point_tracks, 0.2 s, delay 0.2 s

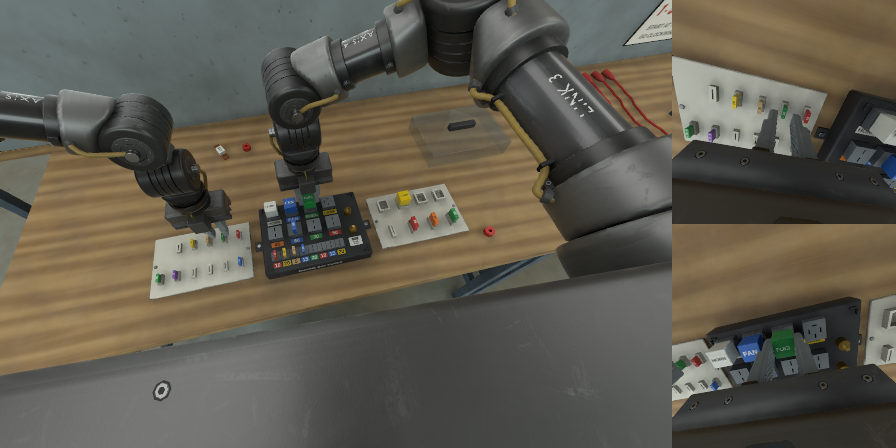R -66 -62 635, 0 48 88, 97 -20 11, 27. L -274 17 620, 0 48 88, 97 -20 11, 19. Base. Camera 603, 0 -48 -88
0: (301.8, 162.7, 0.530)
1: (297.7, 198.8, 0.632)
2: (317.0, 195.1, 0.637)
10: (193.3, 201.8, 0.515)
11: (225.8, 228.7, 0.622)
12: (208.6, 232.1, 0.618)
base: (0.000, 0.000, 0.000)

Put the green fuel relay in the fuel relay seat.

0: (303.3, 169.2, 0.547)
1: (304.5, 202.3, 0.651)
2: (312.5, 200.7, 0.653)
10: (193.6, 201.4, 0.516)
11: (226.0, 228.3, 0.623)
12: (208.9, 231.8, 0.619)
